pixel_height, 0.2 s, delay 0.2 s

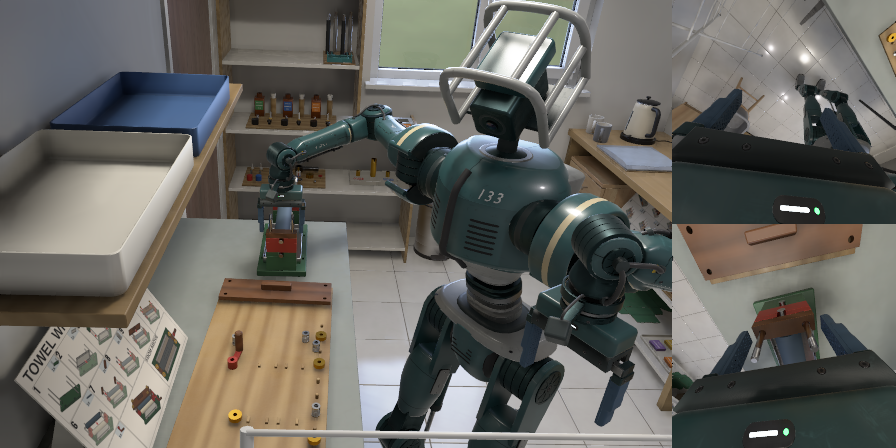R -118 733 1360, 0 100 0, -100 0 -2, 96. L 322 517 555, 0 100 0, -53 0 85, 110. Base. Camera 887, 2 47 88, 100 -4 0

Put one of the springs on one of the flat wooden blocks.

R283206229500511500460 L563384370
